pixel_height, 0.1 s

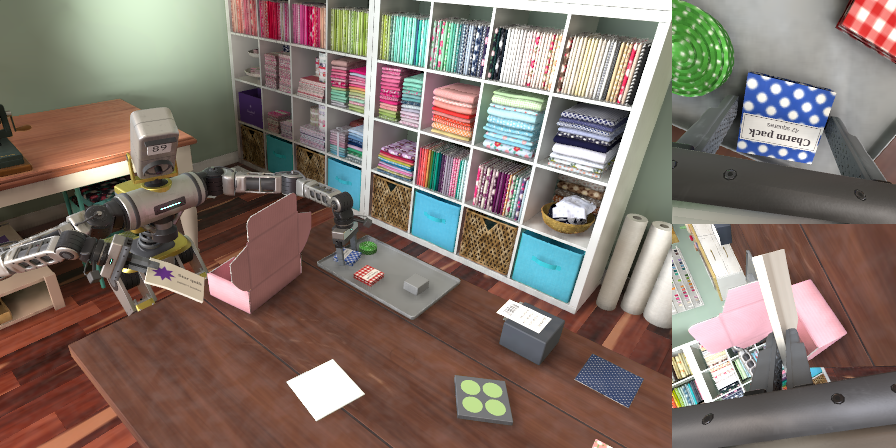R -483 755 1090, 87 45 20, -44 89 -10, 6. L 58 944 1454, 12 99 -7, -47 0 -88, 88. Base. Camera 962, 1 49 87, 100 -2 0

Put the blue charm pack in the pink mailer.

R153267206500500500494 L347255015500500500500 B500500500
